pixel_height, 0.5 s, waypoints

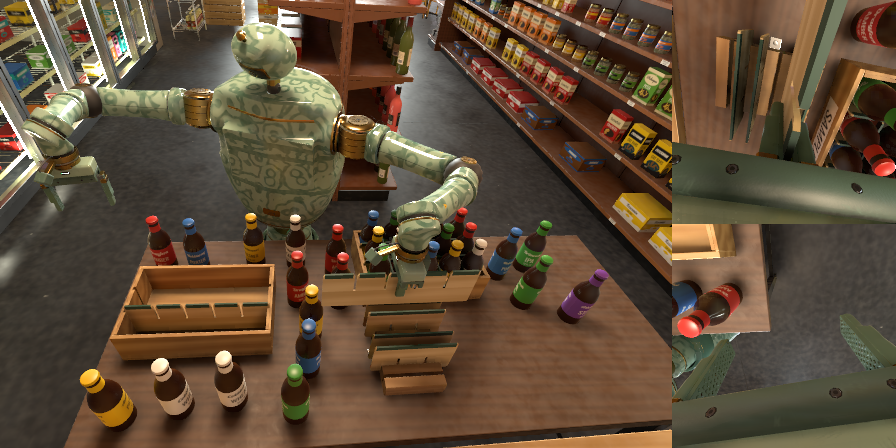R -609 629 745, 1 100 0, -97 1 -26, 110. L 187 662 529, 0 100 0, -9 0 100, 4. Base. Camera 898, 4 66 75, 100 -6 0

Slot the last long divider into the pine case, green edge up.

R085202269 L350272262500501500496 B500500500
